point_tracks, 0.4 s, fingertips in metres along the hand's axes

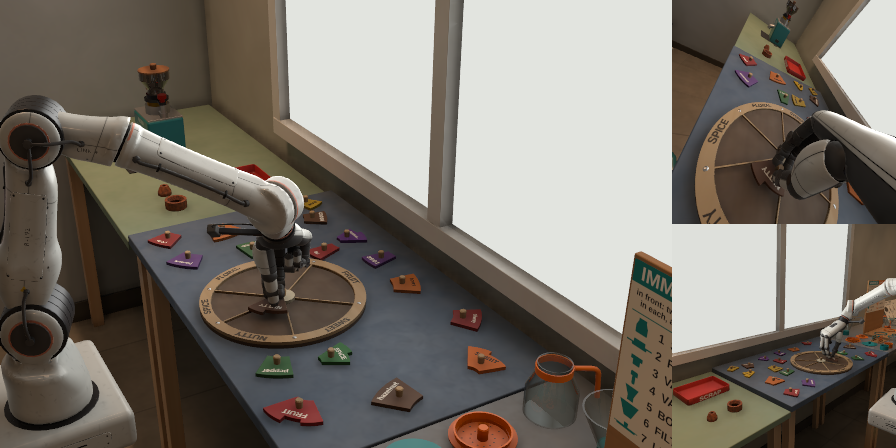R -126 140 1714, 2 90 44, -2 -44 90, 4, tips 21 54 177, 34 79 178, 9 78 178, -14 60 82, -31 58 74. Base. Camera 1696, -1 -90 -43
0: (269.4, 239.4, 1.662)
1: (272.3, 295.3, 1.704)
2: (272.9, 289.4, 1.725)
3 thumb: (0.021, 0.054, 0.177)
4 index: (0.034, 0.079, 0.178)
5 middle: (0.009, 0.078, 0.178)
6 ring: (-0.014, 0.060, 0.082)
7 little: (-0.031, 0.058, 0.074)
base: (0.000, 0.000, 0.000)

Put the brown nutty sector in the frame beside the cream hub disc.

0: (268.8, 240.7, 1.664)
1: (271.3, 296.3, 1.706)
2: (271.9, 291.3, 1.724)
3 thumb: (0.020, 0.057, 0.175)
4 index: (0.034, 0.077, 0.177)
5 middle: (0.009, 0.077, 0.177)
6 ring: (-0.014, 0.059, 0.084)
7 little: (-0.030, 0.058, 0.076)
